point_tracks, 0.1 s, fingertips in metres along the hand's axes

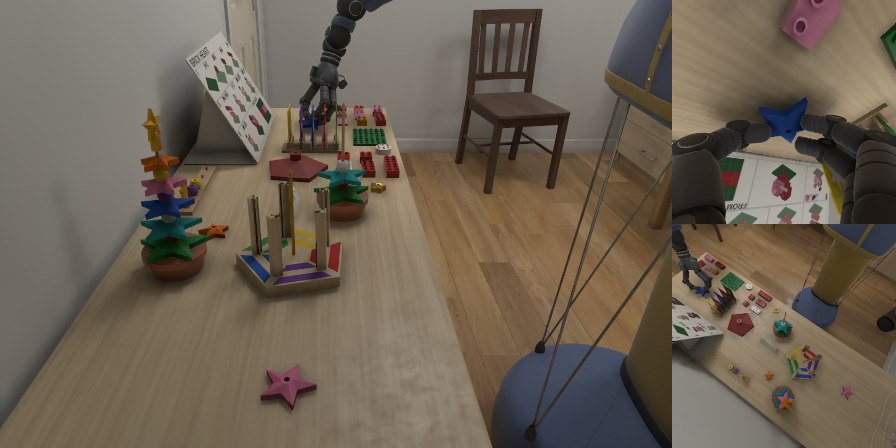R -77 -318 1548, -31 94 9, 55 26 -79, 30, tips 0 -27 158, 15 29 160, -15 24 159. Camera 1245, 0 -87 -49
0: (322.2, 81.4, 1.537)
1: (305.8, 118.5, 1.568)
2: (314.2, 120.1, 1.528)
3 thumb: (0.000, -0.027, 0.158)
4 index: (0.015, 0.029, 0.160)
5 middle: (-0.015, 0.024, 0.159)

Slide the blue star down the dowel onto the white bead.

0: (323.2, 69.7, 1.506)
1: (307.8, 108.1, 1.531)
2: (314.0, 109.0, 1.503)
3 thumb: (0.000, -0.023, 0.157)
4 index: (0.015, 0.024, 0.159)
